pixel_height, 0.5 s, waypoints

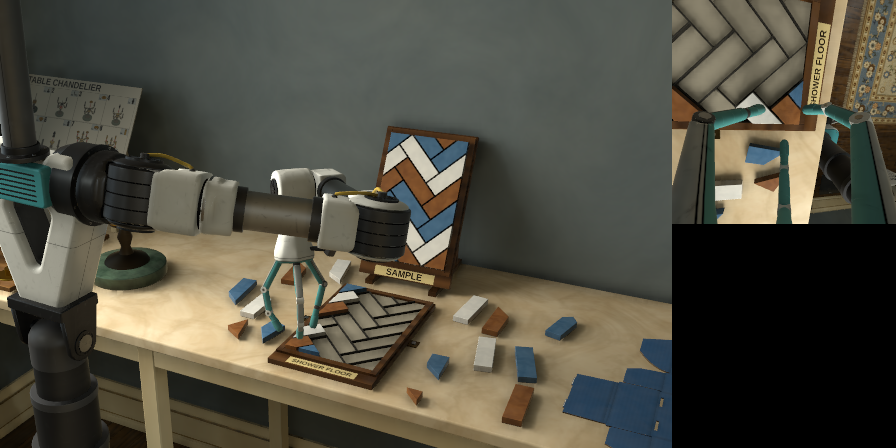R -77 865 1529, 4 98 -19, -77 -9 -63, 65, tips 0 -39 200, 33 20 199, -34 20 199. Base. Camera 916, 0 38 92, 100 0 0

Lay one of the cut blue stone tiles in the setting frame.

R270321029520435511499t500500500i500501500m500500500 B500500500
